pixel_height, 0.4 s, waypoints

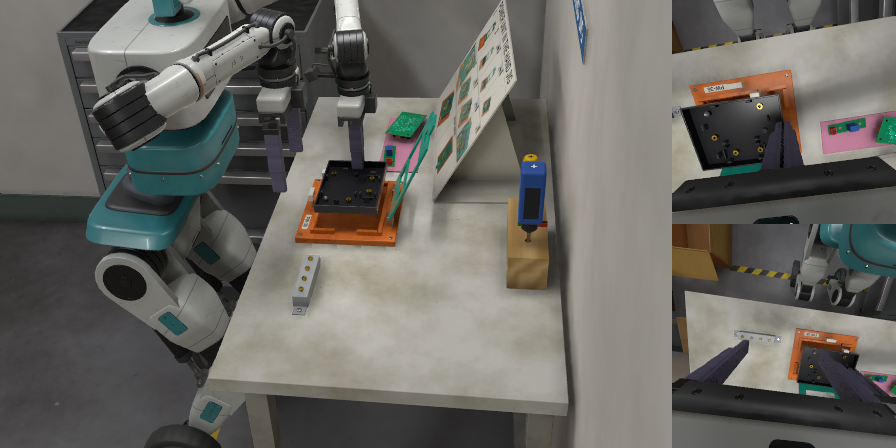R -144 793 1338, 0 100 0, 17 0 99, 128. L -20 921 1549, 0 100 1, 17 -1 99, 2. Base. Camera 1000, -4 57 82, 100 7 0

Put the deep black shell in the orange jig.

R287163207 L358163073499500500498
